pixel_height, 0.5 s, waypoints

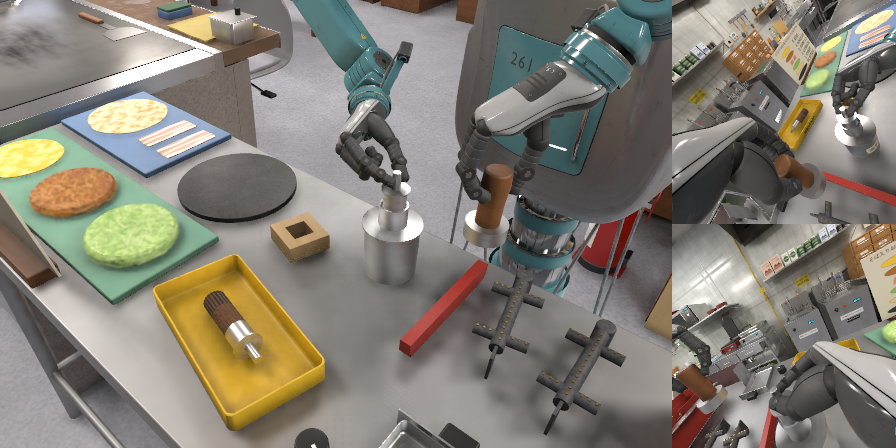R 80 382 593, 54 34 -77, -82 2 -57, 1, tips 15 35 124, 16 57 125, 7 45 63. L 175 312 469, 0 100 0, 98 0 21, 23, tips 15 -26 124, 24 -65 125, 6 -64 125. Base. Camera 544, 0 62 79, 100 -1 0

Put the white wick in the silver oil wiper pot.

R391184149500500500499t503524490i504478490m500500500 L495184232500500500485t502481495i498509498m500509497
